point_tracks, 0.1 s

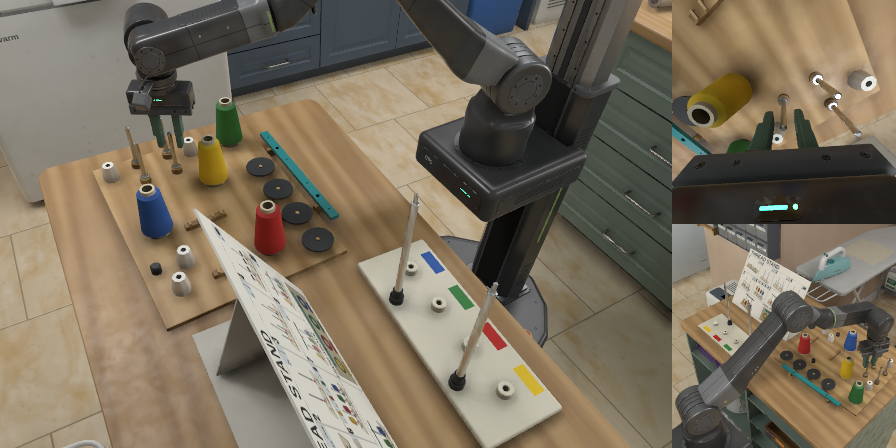R -324 -164 1086, -4 70 71, -100 -1 -5, 26. Base. Camera 764, 4 -70 -72
0: (158.1, 85.0, 1.001)
1: (181.2, 139.2, 1.087)
2: (157.5, 138.8, 1.085)
base: (0.000, 0.000, 0.000)

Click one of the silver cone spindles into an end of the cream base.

0: (158.7, 85.4, 1.000)
1: (181.8, 139.7, 1.086)
2: (158.1, 139.3, 1.084)
